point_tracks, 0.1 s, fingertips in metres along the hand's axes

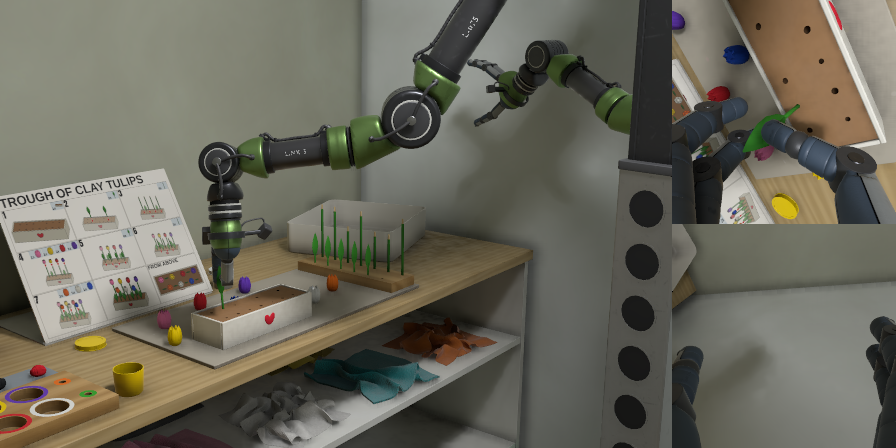R 353 -328 2206, -60 -7 80, -8 -99 -14, 126, tips 0 -75 146, 12 74 147, -12 74 147. L -210 109 1669, -10 77 63, 21 63 -75, 2, tips 0 -7 135, 12 -36 147, -12 -17 149. Base. Camera 611, 0 -97 -23
0: (513.1, 88.9, 2.110)
1: (478.2, 120.9, 2.217)
2: (474.9, 61.8, 2.196)
3 thumb: (0.000, -0.075, 0.146)
4 index: (0.012, 0.074, 0.147)
5 middle: (-0.012, 0.074, 0.147)
10: (224.7, 232.1, 1.593)
11: (224.2, 284.9, 1.660)
12: (222.9, 276.9, 1.677)
13 thumb: (0.000, -0.007, 0.135)
14 index: (0.012, -0.036, 0.147)
15 middle: (-0.012, -0.017, 0.149)
base: (0.000, 0.000, 0.000)

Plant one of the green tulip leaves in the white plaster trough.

0: (513.0, 88.9, 2.110)
1: (478.1, 120.9, 2.217)
2: (474.8, 61.8, 2.196)
10: (224.7, 232.5, 1.594)
11: (224.2, 284.9, 1.661)
12: (222.9, 277.6, 1.677)
13 thumb: (0.000, -0.013, 0.132)
15 middle: (-0.012, -0.004, 0.144)
